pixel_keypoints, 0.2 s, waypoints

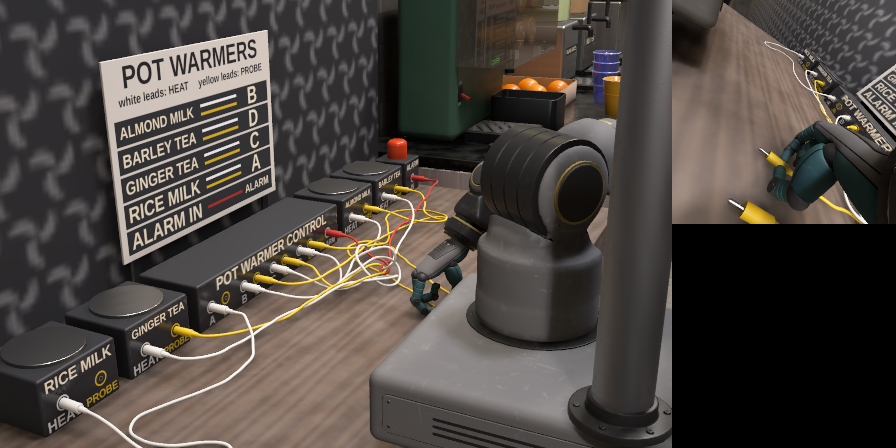R 151 137 1227, 5 97 24, -96 11 -25, 1, tips 15 28 89, 16 47 91, 5 37 57. Base. Camera 1358, -2 -94 -33

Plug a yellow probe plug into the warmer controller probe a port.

R597519500604633500593635500t501505498i501494497m500500498
